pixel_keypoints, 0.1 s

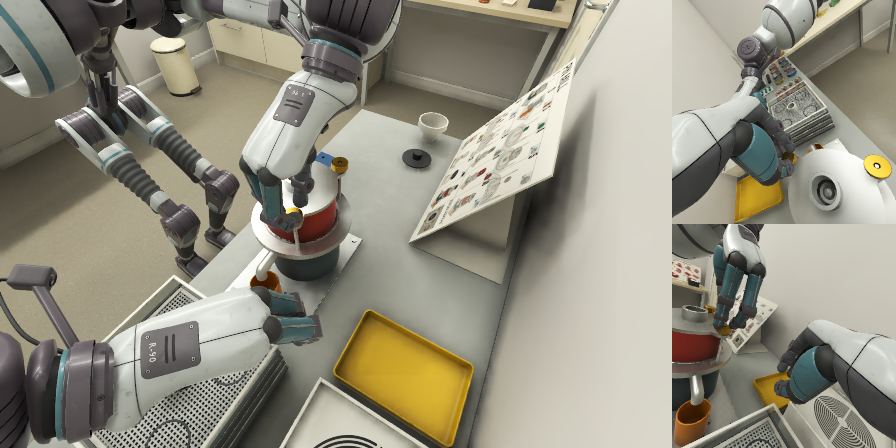R -65 123 364, 36 31 88, 89 -39 -23, 15, tips 21 40 153, 30 76 154, 6 75 154. L -63 -22 416, -3 64 77, 49 -66 57, 10, tips 20 -34 152, 35 -64 155, 8 -66 153. Base. Camera 540, 1 -63 -77

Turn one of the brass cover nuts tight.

R371653500431662501459646499t500500500i500500500m500500500 L442362507459468502447485510t501495499i499502499m500499500 B500500500
